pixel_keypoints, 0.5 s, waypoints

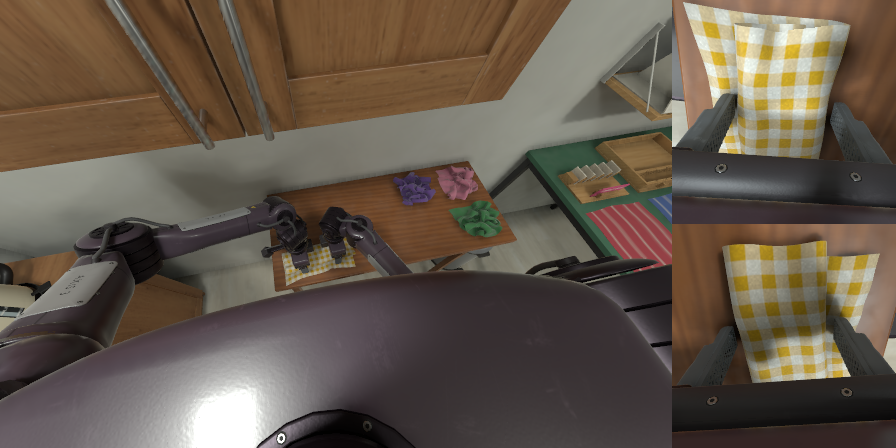R -5 89 796, 0 46 89, 26 86 -44, 84. L -116 119 782, 0 45 89, -26 -86 43, 84. Base. Head -12 63. Camera 1529, 0 -45 -89

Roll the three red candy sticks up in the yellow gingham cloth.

R497515500494518497501554504 L461531498463531496469568501 B500500500 E500500
